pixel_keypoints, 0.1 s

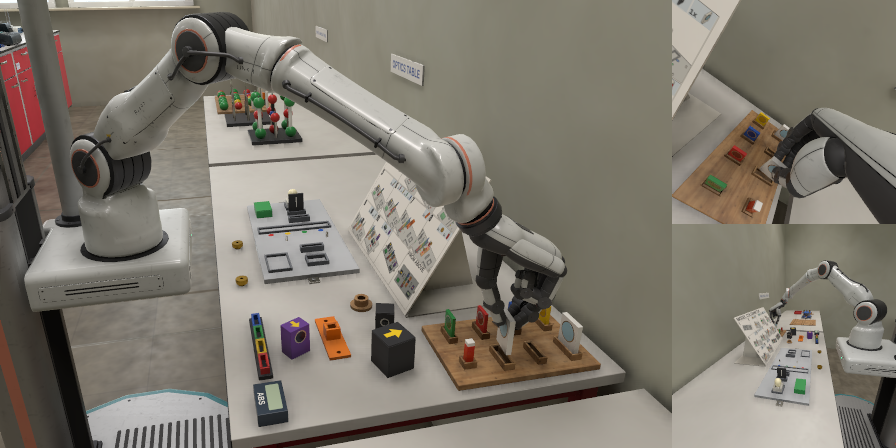R 276 144 899, 1 92 39, 98 -9 19, 4, tips 22 52 176, 33 79 177, 9 76 178, -14 60 80, -31 59 73. Base. Camera 592, -1 -92 -40

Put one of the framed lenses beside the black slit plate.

R677527501663629501673627500t500513496i499495498m499491495r500500500l501500500 B500500500
